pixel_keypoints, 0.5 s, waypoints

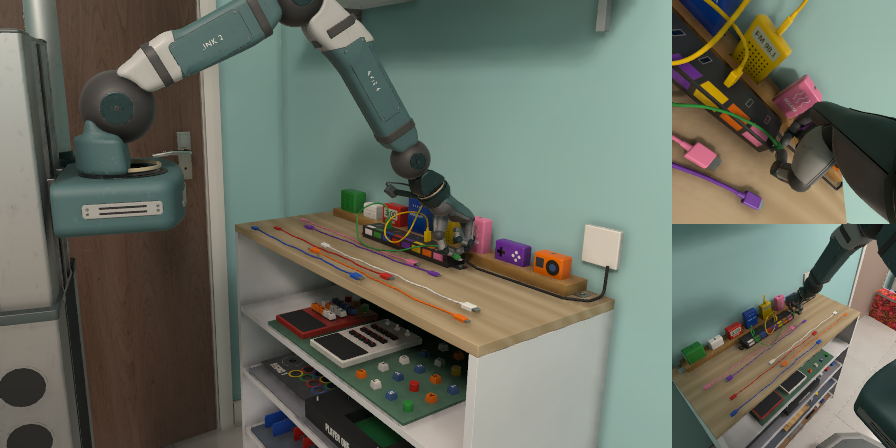R 247 68 1183, 7 99 11, 88 -11 47, 2, tips 17 34 106, 19 57 108, 6 44 63. Base. Camera 376, 1 -97 -24

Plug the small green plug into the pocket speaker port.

R616468502616555503622554501t501506497i500494497m500501500 B500500500
